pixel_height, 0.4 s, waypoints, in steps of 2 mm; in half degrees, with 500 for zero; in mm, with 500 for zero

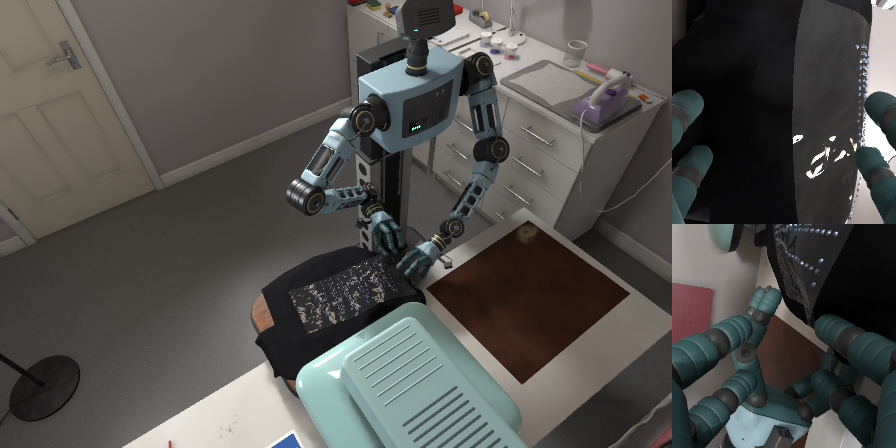R 105 1133 893, 34 28 -90, -34 93 16, 34, tips 19 -25 131, 19 25 131, -19 25 131, -19 -25 131. L 146 1188 821, -73 31 -61, -24 -95 -20, 90, tips 19 53 131, 19 -53 131, -19 -53 131, -19 53 131. Camera 1991, -6 74 67, 100 7 0

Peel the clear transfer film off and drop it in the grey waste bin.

R392247430497500499499t500500501i500499500m500501500r500500500 L406275399500500500521t500500500i500479494m500494499r500500500
